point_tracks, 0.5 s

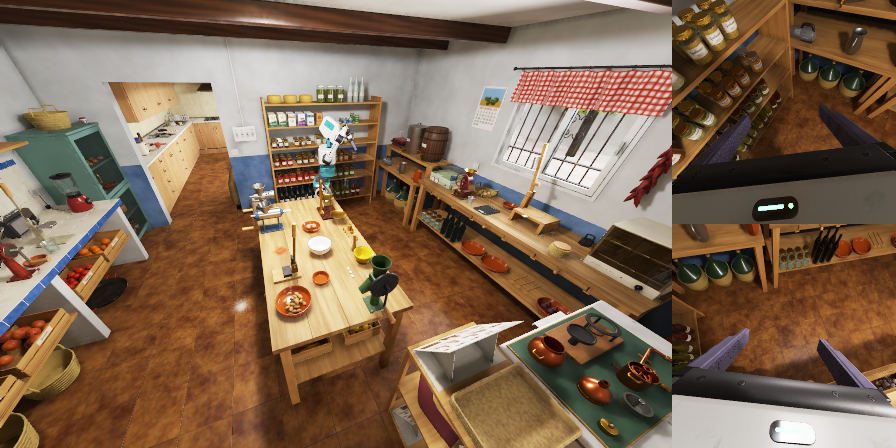R 235 -921 2702, 49 74 46, -4 55 -83, 128. L 137 -1094 2992, 37 26 89, 84 31 -44, 128. Base. Camera 1172, 1 -83 -55
0: (349.9, 137.6, 2.647)
1: (354.3, 145.1, 2.764)
2: (354.7, 148.4, 2.641)
10: (342.2, 135.6, 2.885)
11: (350.1, 141.9, 2.960)
12: (340.5, 140.3, 3.025)
base: (0.000, 0.000, 0.000)

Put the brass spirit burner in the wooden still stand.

0: (349.8, 137.6, 2.647)
1: (354.2, 145.0, 2.764)
2: (354.6, 148.3, 2.641)
10: (342.1, 135.6, 2.885)
11: (350.0, 141.9, 2.959)
12: (340.4, 140.3, 3.024)
base: (0.113, -0.010, -0.171)
